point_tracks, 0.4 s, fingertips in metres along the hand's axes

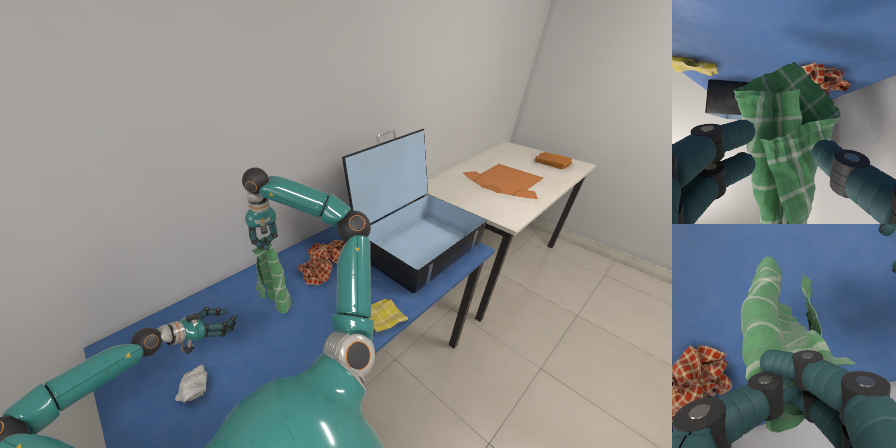R -227 68 1026, -3 80 60, -93 20 -30, 0, tips 0 6 140, 12 -6 141, -12 2 148. L -346 294 1023, 64 -6 77, -73 -37 57, 36, tips 0 27 145, 12 -26 147, -12 -26 147. Base. Camera 1011, -1 -83 -56
0: (259.4, 213.6, 0.954)
1: (266.9, 243.5, 1.029)
2: (260.7, 244.9, 1.023)
3 thumb: (0.000, 0.006, 0.140)
4 index: (0.012, -0.006, 0.141)
5 middle: (-0.012, 0.002, 0.148)
10: (188.8, 327.3, 0.930)
11: (221.4, 310.9, 1.039)
12: (230.8, 320.3, 1.007)
13 thumb: (0.000, 0.027, 0.145)
14 index: (0.012, -0.026, 0.147)
15 middle: (-0.012, -0.026, 0.147)
base: (0.000, 0.000, 0.000)

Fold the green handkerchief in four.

0: (259.6, 213.6, 0.954)
1: (267.3, 243.8, 1.029)
2: (260.9, 244.5, 1.025)
3 thumb: (0.000, 0.027, 0.124)
4 index: (0.012, -0.020, 0.132)
5 middle: (-0.012, -0.025, 0.130)
10: (194.6, 321.1, 0.907)
11: (224.1, 307.8, 1.022)
12: (235.1, 316.4, 0.993)
